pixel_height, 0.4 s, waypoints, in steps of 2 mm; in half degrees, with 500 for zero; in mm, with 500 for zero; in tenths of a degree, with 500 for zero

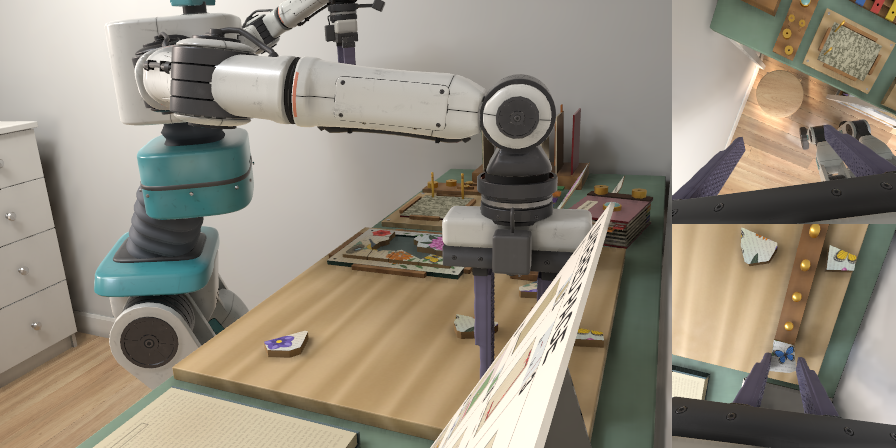R 153 340 556, 0 100 -1, 94 0 -35, 41. L 19 149 1540, 0 100 0, 9 0 -100, 128. Base. Camera 1203, -2 30 96, 100 7 0

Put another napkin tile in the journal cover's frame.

R468309435501549500490 B500500500
